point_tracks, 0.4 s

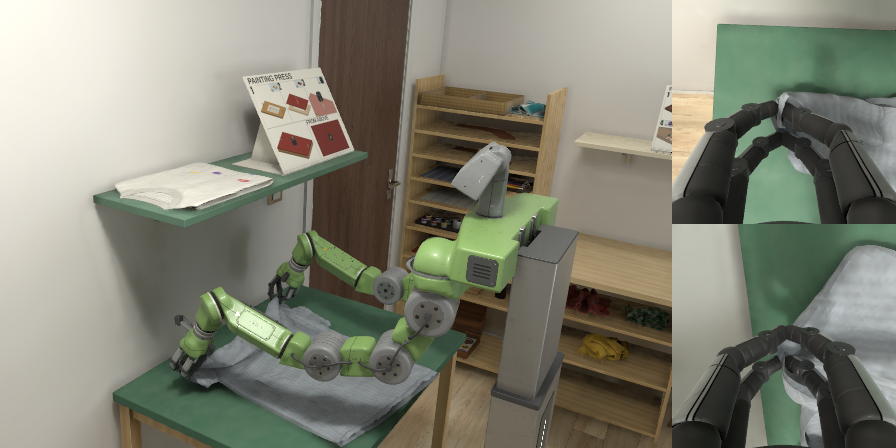R -198 250 2232, -45 74 50, 74 62 -25, 0, tips 18 -2 147, 18 7 148, -18 6 148, -18 -8 148. L -413 394 1785, -44 75 50, 50 -26 83, 0, tips 16 3 147, 18 -13 148, -18 -6 147, -18 3 147. Base. Camera 1854, 5 -94 -33
0: (291.6, 271.8, 2.171)
1: (274.8, 294.4, 2.234)
2: (279.0, 298.2, 2.229)
3: (0.018, -0.002, 0.147)
4: (0.018, 0.007, 0.148)
5: (-0.018, 0.006, 0.148)
6: (-0.018, -0.008, 0.148)
10: (198.6, 338.5, 1.725)
11: (186.4, 365.7, 1.793)
12: (181.4, 369.0, 1.776)
13: (0.016, 0.003, 0.147)
14: (0.018, -0.013, 0.148)
15: (-0.018, -0.006, 0.147)
16: (-0.018, 0.003, 0.147)
base: (0.000, 0.000, 0.000)

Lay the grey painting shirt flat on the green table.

0: (284.7, 279.9, 2.184)
1: (268.8, 302.9, 2.246)
2: (273.1, 306.7, 2.241)
3: (0.018, 0.030, 0.124)
4: (0.018, -0.038, 0.111)
5: (-0.018, -0.041, 0.110)
6: (-0.018, 0.039, 0.111)
10: (191.9, 347.9, 1.737)
11: (181.8, 376.2, 1.803)
12: (176.8, 379.6, 1.787)
13: (0.018, -0.029, 0.124)
14: (0.018, 0.033, 0.114)
15: (-0.018, 0.037, 0.113)
16: (-0.018, -0.041, 0.110)
